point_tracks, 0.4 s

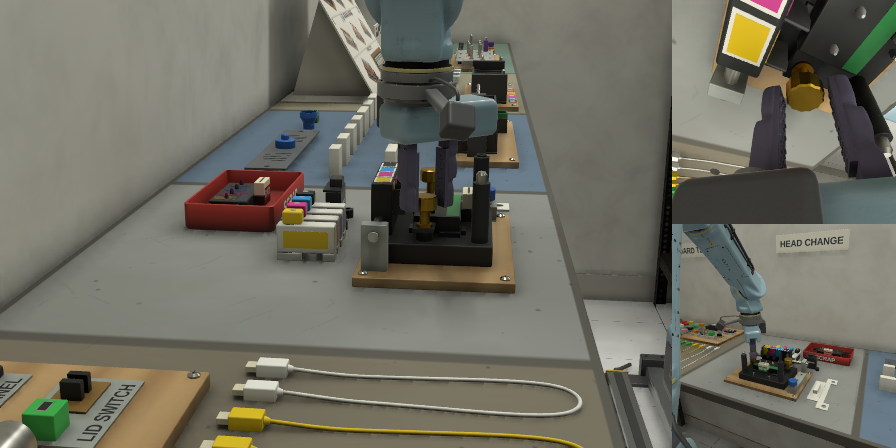R 72 -25 892, 0 96 27, 87 -14 47, 27. Base. Camera 1141, -1 -96 -27
0: (416.0, 63.2, 0.860)
1: (391.8, 199.1, 0.881)
2: (434.8, 192.7, 0.903)
base: (0.000, 0.000, 0.000)

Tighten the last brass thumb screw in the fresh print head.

0: (427.9, 63.7, 0.855)
1: (422.6, 203.5, 0.865)
2: (427.7, 191.1, 0.909)
